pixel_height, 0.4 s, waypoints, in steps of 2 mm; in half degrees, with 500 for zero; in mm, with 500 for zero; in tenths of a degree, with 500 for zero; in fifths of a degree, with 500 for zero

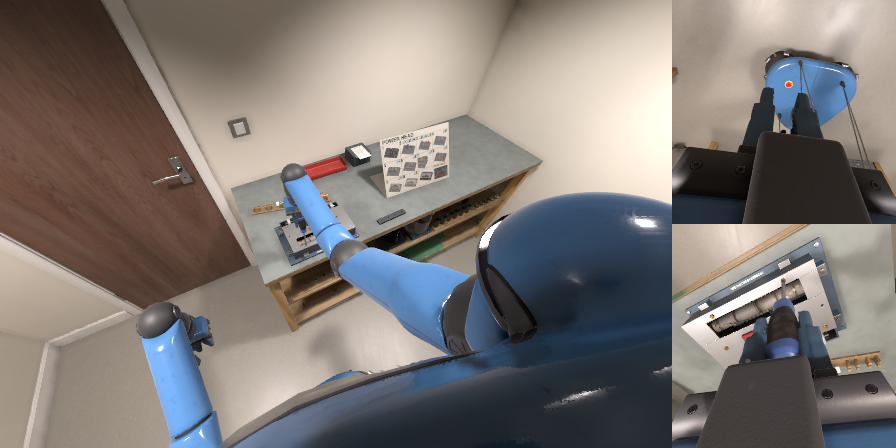R -127 708 565, 0 100 0, -98 0 -20, 30. L -378 759 160, 0 100 1, 89 0 45, 22. Base. Head -27 52. Camera 1763, 0 79 62, 100 0 0

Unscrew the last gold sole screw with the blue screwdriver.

R301222524500487500470 L203342502500500500500 B500500500
